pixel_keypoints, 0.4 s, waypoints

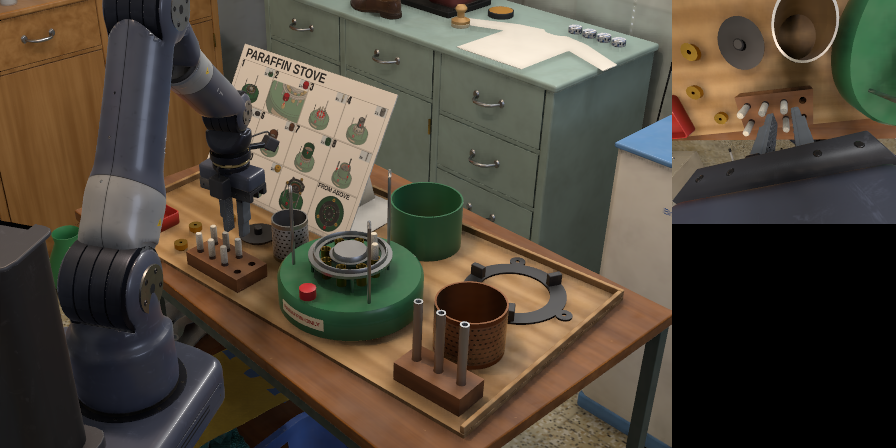R -177 4 1656, 2 86 51, 84 27 -48, 23. Base. Camera 946, -2 -86 -51

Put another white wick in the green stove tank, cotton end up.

R397433509393516509411526509 B500499500
